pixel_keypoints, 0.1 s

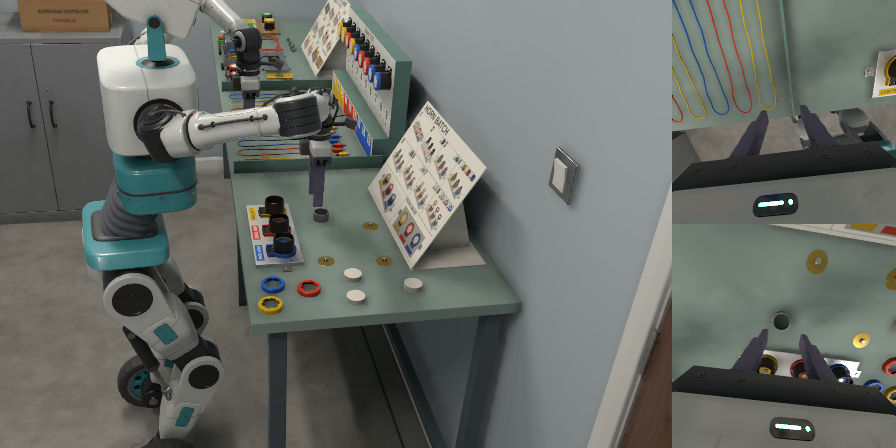R -53 -73 1833, -5 86 50, 19 50 -85, 58. L -250 -276 2050, -5 86 50, 19 50 -84, 60. Base. Camera 937, 5 -86 -50

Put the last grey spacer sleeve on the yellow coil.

R485396508481448508486469508 L413298500414365500412349500
